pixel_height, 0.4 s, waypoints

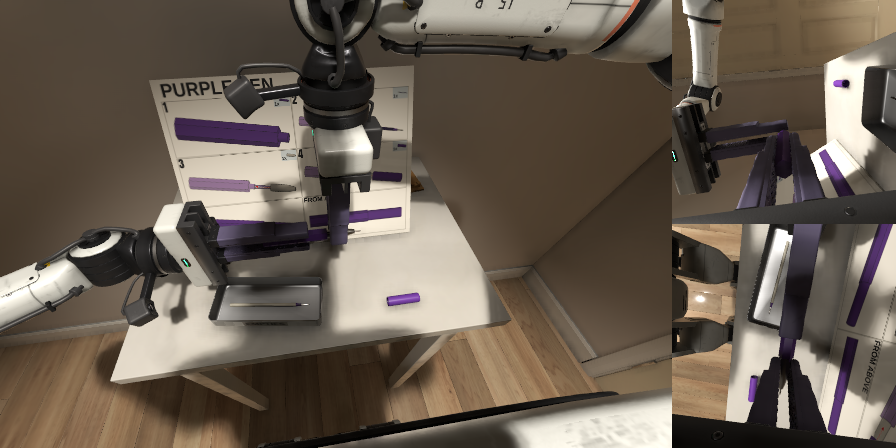R 2 298 236, 1 100 -9, -14 9 99, 11. L -51 302 229, 99 0 14, 1 100 -6, 15. Base. Head -8 50. Camera 433, 0 77 64, 100 0 0

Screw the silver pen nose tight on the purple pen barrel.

R337230135489500498496 L299236131600500514493 B500500500
